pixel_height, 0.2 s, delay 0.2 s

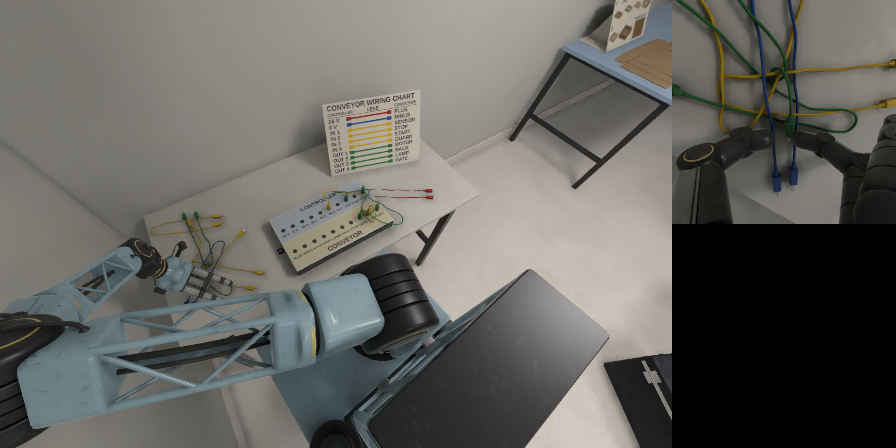R -480 949 353, 22 97 11, 93 -17 -32, 24, tips 0 -25 158, 30 125 157, 0 22 160, -30 118 163. Base. Head -37 58. Camera 969, 0 85 53, 100 0 0

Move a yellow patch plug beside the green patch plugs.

R196282027500500500499t500501500i500500500m500500500r500507494 B500500500
